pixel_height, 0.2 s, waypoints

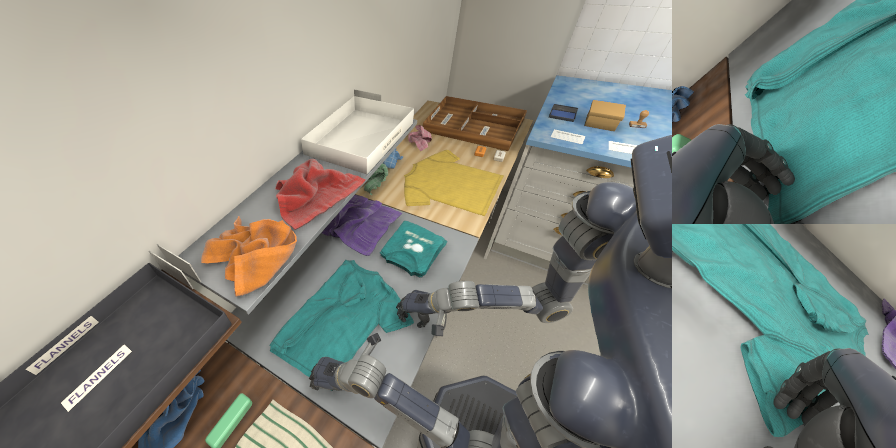R 159 962 508, -1 100 0, -86 -1 51, 33, tips 15 22 124, 21 71 125, 4 71 125, -13 72 122, -28 74 109. L -86 962 340, -1 100 0, 88 1 -48, 34, tips 15 -22 124, 21 -71 126, 4 -71 125, -12 -72 122, -28 -73 110. Base. Camera 978, -6 71 70, 100 8 0

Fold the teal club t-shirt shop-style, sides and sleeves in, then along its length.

R411320013500500499496t500503500i500499501m500500500r500496500l500497500 L332379014500500499497t501496500i500502499m500501500r500505500l500505500 B500500500
